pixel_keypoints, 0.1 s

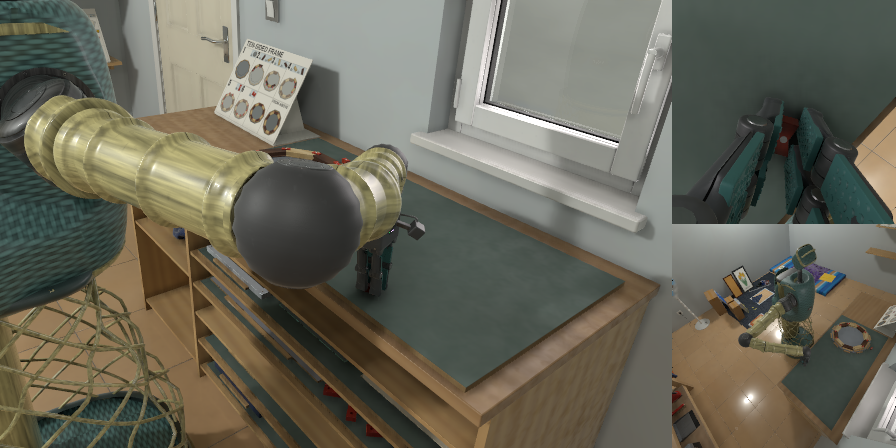R 70 109 1059, -5 89 46, -53 37 -77, 14. Base. Camera 625, 5 -88 -46

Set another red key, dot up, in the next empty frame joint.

R540497497537576493533583503
